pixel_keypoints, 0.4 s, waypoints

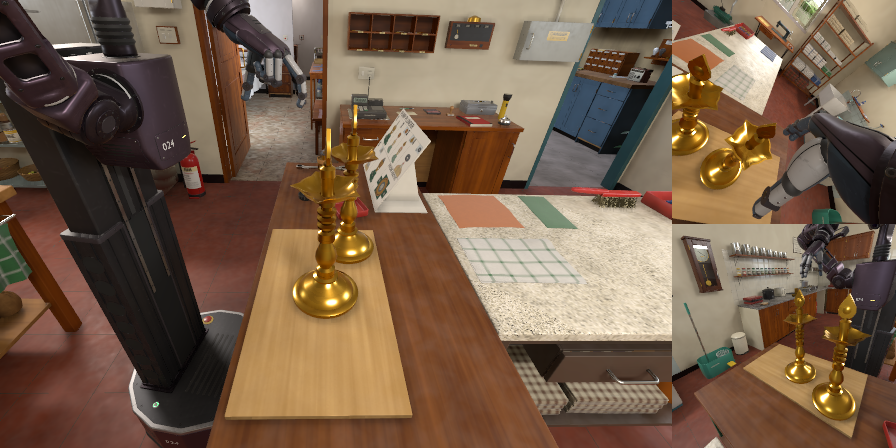R -105 -211 518, -3 84 55, 97 16 -18, 81, tips 13 -10 103, 20 89 104, 6 89 105, -8 33 54, -18 33 49. Base. Camera 1395, 3 -83 -55

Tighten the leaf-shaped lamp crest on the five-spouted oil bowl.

R408178503387305485446310521t499500500i500500500m501501500r500500500l501500501 B500500500
